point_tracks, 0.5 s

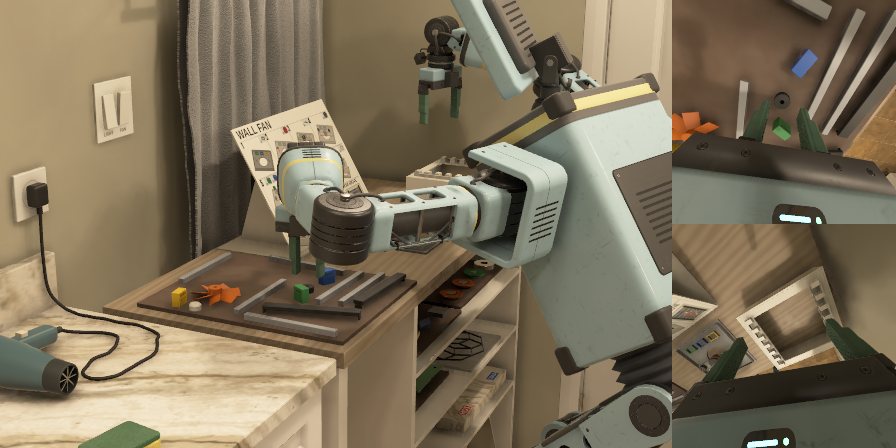R 255 -266 2638, 0 96 28, 69 -20 69, 110. L -52 84 2009, 1 96 29, 91 11 -39, 39. Base. Camera 706, 0 -96 -28
0: (439.9, 66.4, 2.604)
1: (421.7, 118.7, 2.593)
2: (454.7, 111.7, 2.683)
10: (306.2, 206.3, 1.975)
11: (321.4, 269.8, 1.998)
12: (293.2, 265.9, 2.021)
base: (0.000, 0.000, 0.000)

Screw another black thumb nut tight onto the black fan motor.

0: (439.9, 66.4, 2.604)
1: (421.6, 118.7, 2.593)
2: (454.6, 111.7, 2.683)
10: (306.0, 220.6, 1.987)
11: (320.6, 283.8, 2.009)
12: (292.5, 279.7, 2.032)
